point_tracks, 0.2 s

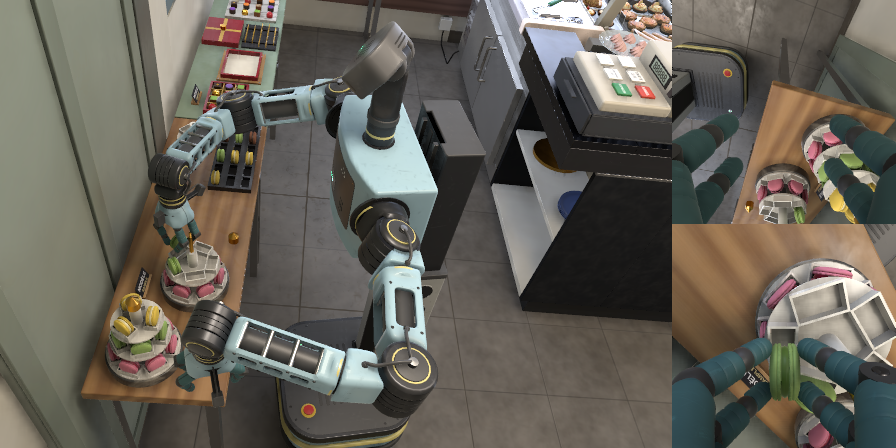R -379 38 1367, -11 68 73, 80 50 -34, 17, tips 19 -16 132, 19 17 131, -19 17 131, -19 -16 131. L -227 270 1036, -17 51 84, -95 13 -27, 63, tips 19 40 131, 19 -40 131, -19 -40 131, -19 40 131. Base. Camera 1203, 11 -68 -73
0: (172.6, 203.8, 1.279)
1: (172.0, 234.9, 1.373)
2: (182.7, 242.7, 1.360)
3: (0.019, -0.016, 0.132)
4: (0.019, 0.017, 0.131)
5: (-0.019, 0.017, 0.131)
6: (-0.019, -0.016, 0.131)
10: (209.3, 349.7, 0.935)
11: (187.0, 375.7, 1.025)
12: (233.4, 366.6, 1.048)
13: (0.019, 0.040, 0.131)
14: (0.019, -0.040, 0.131)
15: (-0.019, -0.040, 0.131)
16: (-0.019, 0.040, 0.131)
base: (0.000, 0.000, 0.000)

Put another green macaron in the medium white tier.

0: (173.0, 208.5, 1.294)
1: (174.5, 240.5, 1.385)
2: (180.8, 245.1, 1.377)
3: (0.019, -0.013, 0.131)
4: (0.019, 0.013, 0.130)
5: (-0.019, 0.013, 0.130)
6: (-0.019, -0.012, 0.130)
10: (209.3, 349.5, 0.935)
11: (187.1, 375.6, 1.025)
12: (233.4, 366.6, 1.048)
